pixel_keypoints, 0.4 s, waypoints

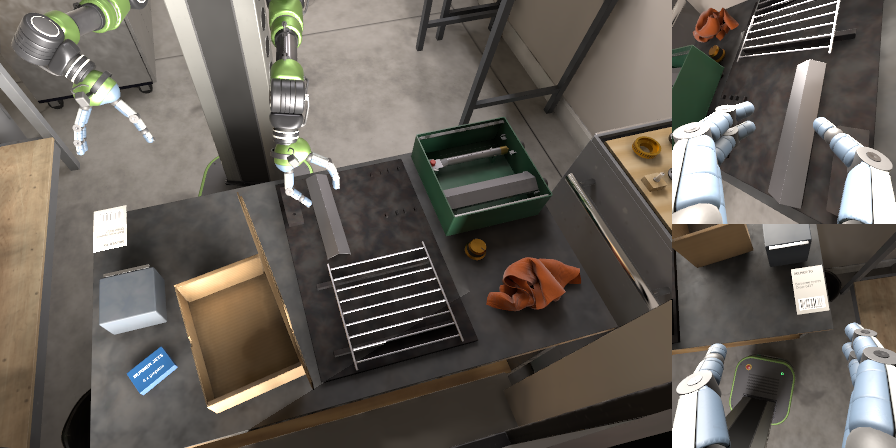R -498 -186 992, 10 86 50, -98 18 -11, 126, tips 0 -75 146, 12 74 147, -12 74 147. L -37 -79 1063, 57 74 36, -82 54 19, 65, tips 0 42 145, 12 -41 147, -12 -40 146. Base. Camera 982, 0 -51 -86

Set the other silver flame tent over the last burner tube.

R260295500313368500246383500 L474411476470473512505455526t500500500i500500500m500500500
